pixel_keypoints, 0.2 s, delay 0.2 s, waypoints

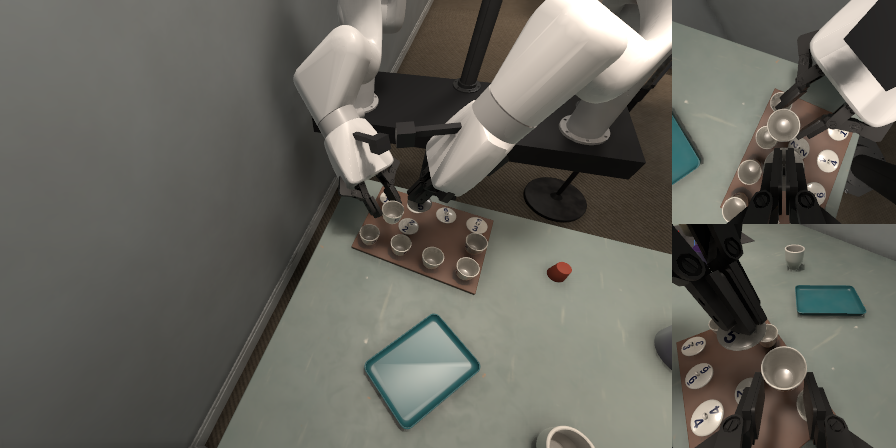R 86 -45 576, 49 87 2, -84 48 -27, 36. L 145 -57 510, -41 50 76, 4 -83 56, 3. Camera 560, -7 -56 -82

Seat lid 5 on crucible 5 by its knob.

R514379501554453500534472503 L633371502579442498580455504
